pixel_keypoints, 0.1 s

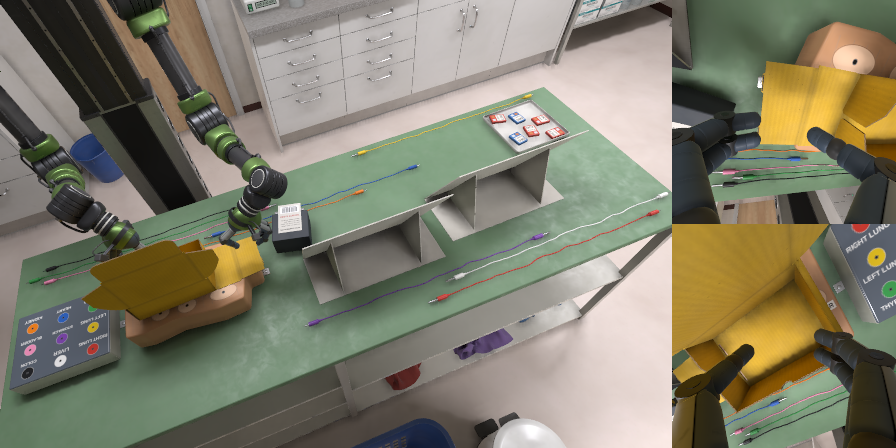R -530 117 1059, 14 74 66, -98 1 20, 66, tips 0 -42 146, 12 41 147, -12 41 147. L -259 60 1140, -10 66 74, -89 28 -37, 45, tips 0 32 129, 12 -30 131, -12 -30 131. Base. Camera 1078, -9 -58 -81

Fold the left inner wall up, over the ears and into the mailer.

R292528523328573525298570525t500500500i500500500m500500500 L409491510402537509426526509t500500500i500500500m500500500 B500500500
